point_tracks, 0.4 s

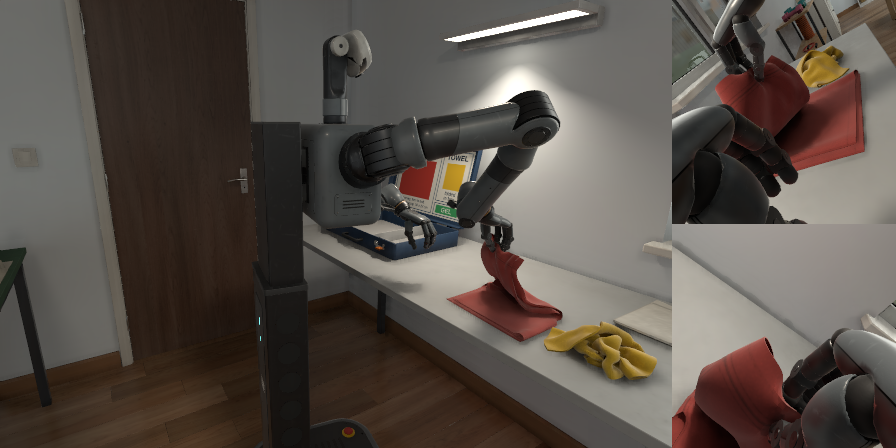R 495 74 1223, 13 94 33, 90 -25 37, 2, tips 16 42 121, 25 60 125, 6 61 125, -13 54 121. L 300 74 1388, 15 99 0, -78 11 62, 30, tips 17 -24 124, 26 -70 125, 6 -70 125, -15 -70 121. Base. Camera 561, 0 -97 -26
0: (493.0, 210.2, 1.184)
1: (490.2, 247.4, 1.219)
2: (495.4, 245.5, 1.227)
3: (0.016, 0.042, 0.121)
4: (0.025, 0.060, 0.125)
5: (0.006, 0.061, 0.125)
6: (-0.013, 0.054, 0.121)
10: (414.5, 210.3, 1.388)
11: (413.1, 244.3, 1.404)
12: (425.9, 243.1, 1.373)
13: (0.017, -0.024, 0.124)
14: (0.026, -0.070, 0.125)
15: (0.006, -0.070, 0.125)
16: (-0.015, -0.070, 0.121)
base: (0.000, 0.000, 0.000)

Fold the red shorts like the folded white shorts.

0: (479.2, 218.4, 1.160)
1: (481.7, 253.6, 1.206)
2: (486.6, 250.7, 1.212)
3: (0.020, 0.066, 0.109)
4: (0.023, 0.039, 0.116)
5: (0.006, 0.051, 0.120)
6: (-0.013, 0.053, 0.121)
10: (414.6, 210.3, 1.388)
11: (413.2, 244.3, 1.404)
12: (426.0, 243.1, 1.373)
base: (0.000, 0.000, -0.001)
